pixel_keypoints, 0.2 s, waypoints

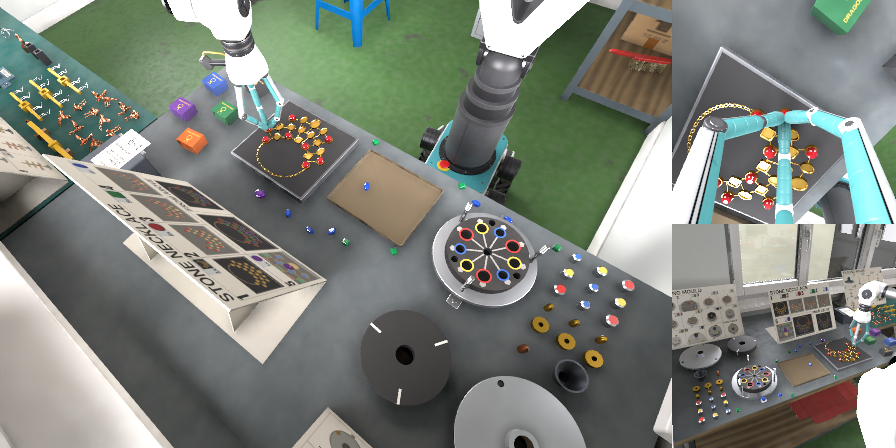R -169 -243 844, 7 46 88, 58 -74 34, 0, tips 0 -6 200, 6 4 200, -5 3 201. Base. Camera 668, -7 -46 -88

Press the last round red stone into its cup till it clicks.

R417291505427355505432347505t500508496i491495496m511493495 B500500500
